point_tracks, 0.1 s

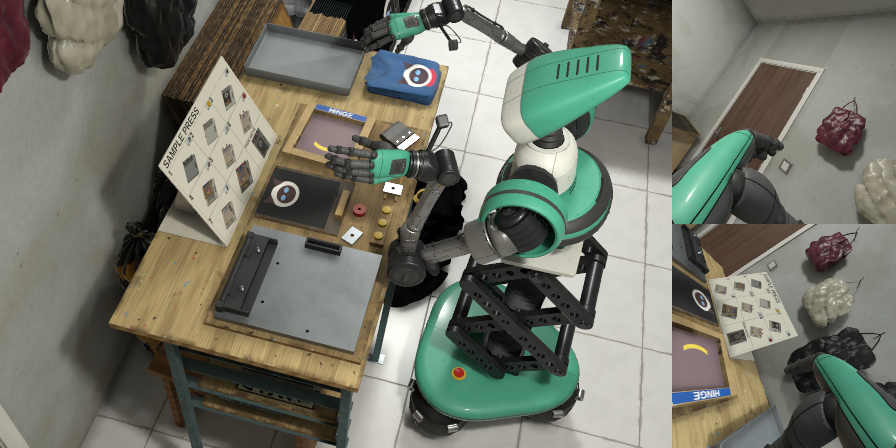R 131 -489 2194, -54 37 75, -79 7 -61, 96, tips 15 -12 123, 21 106 124, 4 106 125, -13 107 122, -28 104 102. L 19 -165 1645, -88 -33 34, 45 -32 83, 96, tips 15 12 123, 21 -106 124, 4 -106 125, -13 -107 122, -28 -104 102. Base. Camera 1640, 4 -62 -78
0: (408.1, 24.2, 2.104)
1: (397.2, 49.3, 2.229)
2: (365.8, 46.8, 2.159)
3: (0.015, -0.012, 0.123)
4: (0.021, 0.106, 0.124)
5: (0.004, 0.106, 0.125)
6: (-0.013, 0.107, 0.122)
7: (-0.028, 0.104, 0.102)
10: (396.1, 161.9, 1.604)
11: (355.9, 137.9, 1.693)
12: (331.8, 151.2, 1.596)
13: (0.015, 0.012, 0.123)
14: (0.021, -0.106, 0.124)
15: (0.004, -0.106, 0.125)
16: (-0.013, -0.107, 0.122)
17: (-0.028, -0.104, 0.102)
base: (0.000, 0.000, 0.000)

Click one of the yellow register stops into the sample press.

0: (412.4, 29.2, 2.122)
1: (410.7, 56.9, 2.246)
2: (377.4, 60.6, 2.189)
10: (396.0, 161.9, 1.604)
11: (355.8, 137.8, 1.693)
12: (331.7, 151.2, 1.596)
